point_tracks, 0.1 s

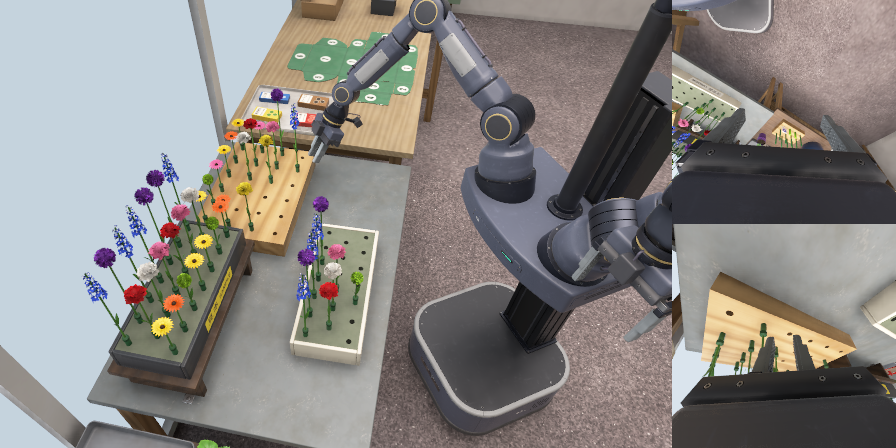R -66 -213 1560, -43 75 51, 43 66 -61, 26. L 431 126 797, -18 70 69, 37 70 -61, 110. Base. Camera 1914, 1 -66 -75
0: (330.0, 122.0, 1.499)
1: (310.8, 150.5, 1.574)
2: (316.7, 158.9, 1.546)
10: (651.8, 252.2, 0.714)
11: (635.2, 335.9, 0.758)
12: (578.0, 270.8, 0.837)
base: (0.000, 0.000, 0.000)

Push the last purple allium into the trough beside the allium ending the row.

0: (324.6, 112.8, 1.539)
1: (303.8, 140.5, 1.608)
2: (309.5, 148.6, 1.581)
10: (651.8, 252.0, 0.714)
11: (635.2, 335.7, 0.758)
12: (578.0, 270.7, 0.837)
